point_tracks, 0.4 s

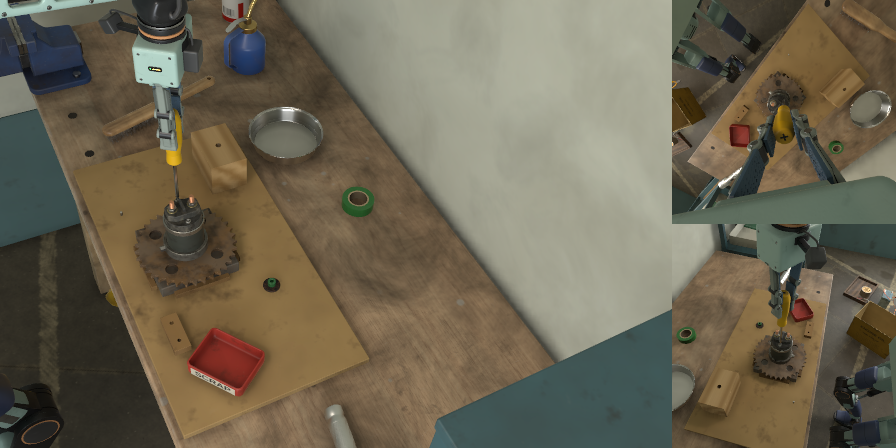R -251 -143 1197, -9 65 75, 11 -75 66, 26. Camera 1125, 8 -65 -76
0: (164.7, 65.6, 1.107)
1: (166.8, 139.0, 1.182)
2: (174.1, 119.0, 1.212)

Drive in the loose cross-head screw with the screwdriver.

0: (165.5, 70.5, 1.114)
1: (166.8, 136.5, 1.198)
2: (175.7, 129.6, 1.210)
